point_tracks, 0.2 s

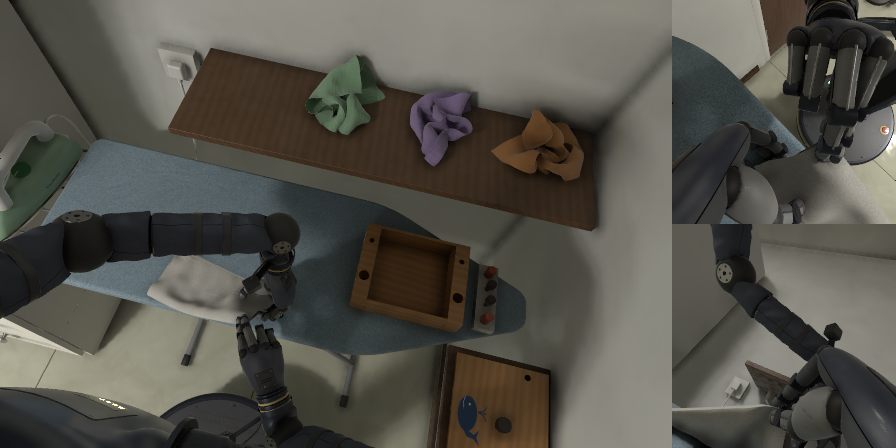R -183 193 876, -37 -70 61, -2 -65 -76, 0, tips 13 36 125, 18 49 125, 7 50 127, -10 43 56, -22 41 51. L -172 166 945, -69 34 64, -64 -70 -31, 39, tips 15 -20 124, 24 -73 125, 7 -74 126, -10 -40 66, -21 -39 59. Base. Camera 1833, 7 -47 -88
0: (257.1, 378.9, 0.803)
1: (241.7, 325.0, 0.884)
2: (239.8, 320.0, 0.869)
3: (0.013, 0.036, 0.125)
4: (0.018, 0.049, 0.125)
5: (0.007, 0.050, 0.127)
6: (-0.010, 0.043, 0.056)
7: (-0.022, 0.041, 0.051)
10: (288.6, 287.9, 0.868)
11: (243.0, 293.2, 0.936)
12: (262.6, 311.4, 0.954)
13: (0.015, -0.020, 0.124)
14: (0.024, -0.073, 0.125)
15: (0.007, -0.074, 0.126)
16: (-0.010, -0.040, 0.066)
17: (-0.021, -0.039, 0.059)
base: (0.000, 0.000, 0.000)

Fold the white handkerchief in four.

0: (257.0, 378.9, 0.803)
1: (241.6, 325.1, 0.884)
2: (239.8, 320.0, 0.869)
3: (0.018, 0.067, 0.113)
4: (0.020, 0.036, 0.120)
5: (0.005, 0.035, 0.118)
6: (-0.010, 0.044, 0.055)
7: (-0.021, 0.041, 0.051)
10: (290.1, 285.5, 0.870)
11: (244.6, 290.8, 0.938)
12: (264.1, 309.1, 0.956)
17: (-0.021, -0.039, 0.060)
